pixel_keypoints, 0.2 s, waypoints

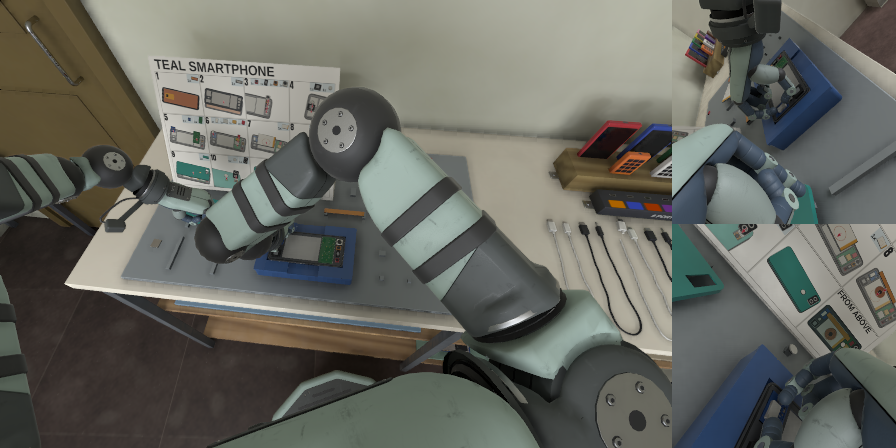R -126 34 672, 0 54 84, 22 -82 52, 7, tips 15 25 91, 16 53 92, 5 37 55, -8 35 49. L -279 2 642, 0 53 85, -100 8 -5, 0, tips 18 -37 67, 15 -41 105, 5 -36 62, -8 -33 56. Base. Head -18 57. Camera 630, 0 -54 -84

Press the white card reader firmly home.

R433474496441530494446511500t500499500i499500500m500499505r500499505 L346446497365499497377498498t500500500i500500500m500500500r500500500 E501500
